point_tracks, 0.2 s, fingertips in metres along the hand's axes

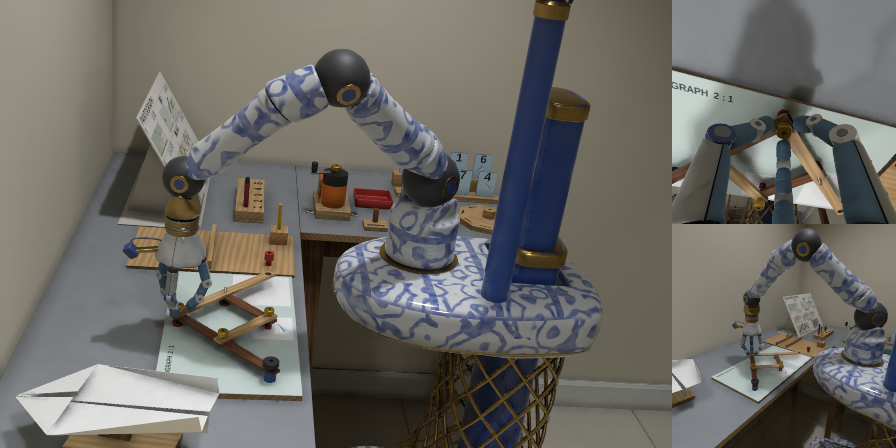R -292 147 1592, -11 91 41, 17 -39 91, 27, tips 0 -22 147, 18 10 147, -19 10 147. Base. Camera 862, 10 -91 -40
0: (180.1, 243.9, 1.543)
1: (173.7, 307.7, 1.570)
2: (182.1, 296.0, 1.613)
3 thumb: (0.000, -0.022, 0.147)
4 index: (0.018, 0.010, 0.147)
5 middle: (-0.019, 0.010, 0.147)
base: (0.000, 0.000, 0.000)

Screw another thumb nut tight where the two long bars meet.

0: (179.7, 243.9, 1.544)
1: (180.3, 308.0, 1.573)
2: (175.9, 295.6, 1.612)
4 index: (0.018, 0.011, 0.146)
